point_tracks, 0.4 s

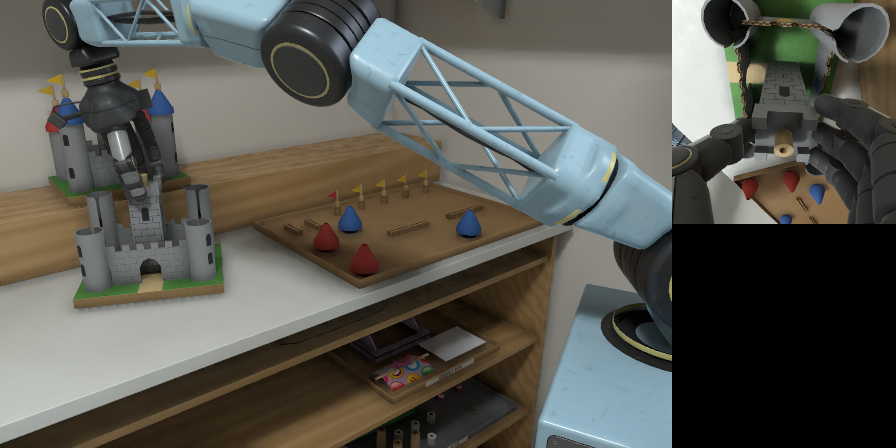R -350 -76 1004, 20 89 40, -21 -36 91, 55, tips 0 -40 176, 30 37 178, 0 38 178, -30 38 178. Camera 455, -2 -94 -34
0: (114.6, 115.1, 0.956)
1: (136.5, 186.6, 0.970)
2: (140.8, 174.4, 1.038)
3: (0.000, -0.040, 0.176)
4: (0.030, 0.037, 0.178)
5: (0.000, 0.038, 0.178)
6: (-0.030, 0.038, 0.178)

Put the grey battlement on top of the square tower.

0: (113.0, 103.8, 0.950)
1: (134.7, 176.8, 0.959)
2: (139.8, 163.6, 1.037)
3: (0.000, -0.047, 0.176)
4: (0.030, 0.044, 0.178)
5: (0.000, 0.044, 0.178)
6: (-0.030, 0.045, 0.178)
